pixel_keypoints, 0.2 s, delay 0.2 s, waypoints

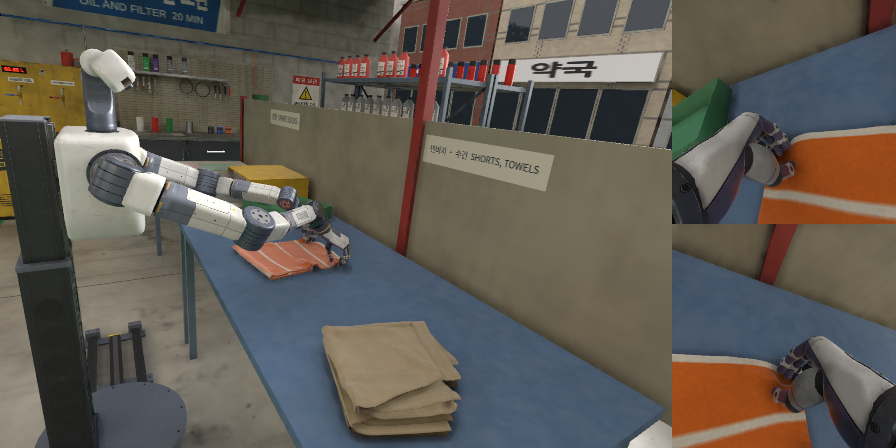R 3 131 1446, -8 89 45, 100 6 7, 19, tips 15 28 124, 21 63 125, 4 61 124, -12 61 122, -27 63 109. L -111 65 1623, 5 97 23, -55 22 -81, 17, tips 15 -31 124, 21 -64 125, 4 -62 125, -13 -59 122, -27 -62 109. Base. Camera 580, 8 -95 -30

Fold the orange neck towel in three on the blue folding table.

R504510504497551504504551504t500508500i500493500m500494501r500491500l500493500 L470482499470524502474522495t499493500i500508500m500506501r500509499l500508500 B500500500
